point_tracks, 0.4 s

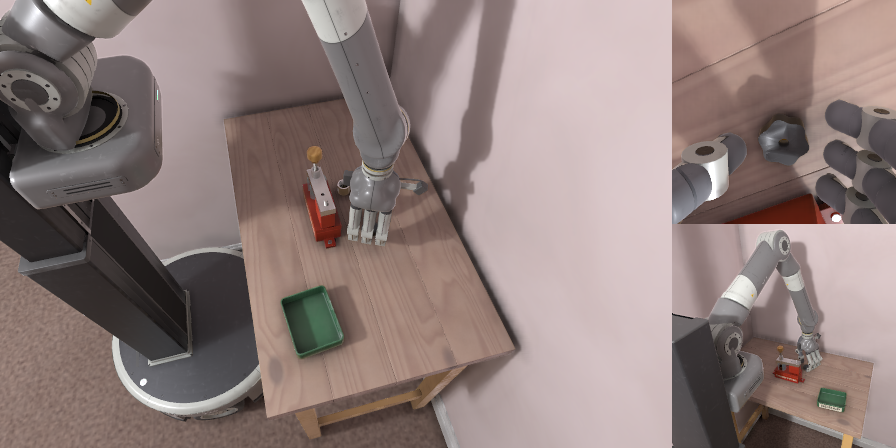R 80 -8 909, 0 55 83, -21 81 -54, 55, tips 0 -39 176, 30 37 178, 0 39 178, -30 36 178. Camera 798, 0 -55 -83
0: (373.9, 186.7, 0.809)
1: (372.5, 206.7, 0.930)
2: (367.1, 233.3, 0.889)
3: (0.000, -0.039, 0.176)
4: (0.030, 0.037, 0.178)
5: (0.000, 0.039, 0.178)
6: (-0.030, 0.036, 0.178)

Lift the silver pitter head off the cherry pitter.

0: (378.0, 156.9, 0.738)
1: (377.5, 184.0, 0.856)
2: (367.8, 209.3, 0.819)
4: (0.030, 0.035, 0.178)
5: (0.000, 0.036, 0.178)
6: (-0.030, 0.036, 0.179)
